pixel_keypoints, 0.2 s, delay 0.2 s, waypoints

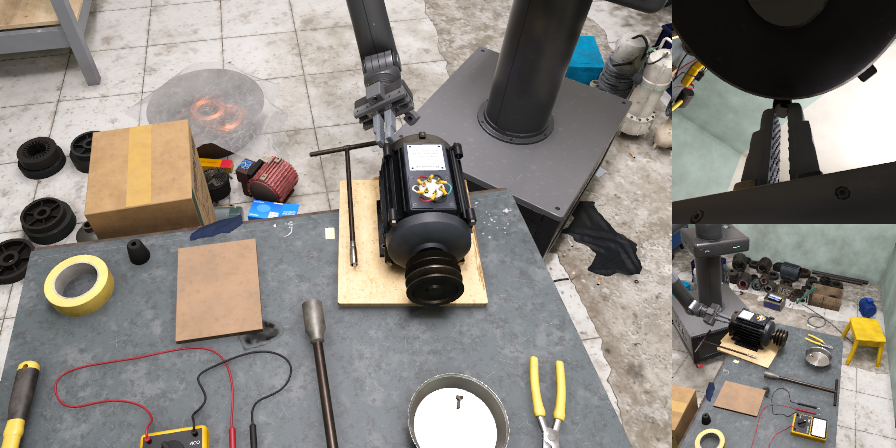R 92 -161 1036, -2 78 -62, 85 -32 -43, 9. Camera 871, -1 -62 -78

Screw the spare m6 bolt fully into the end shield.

R545312502544379505549367500
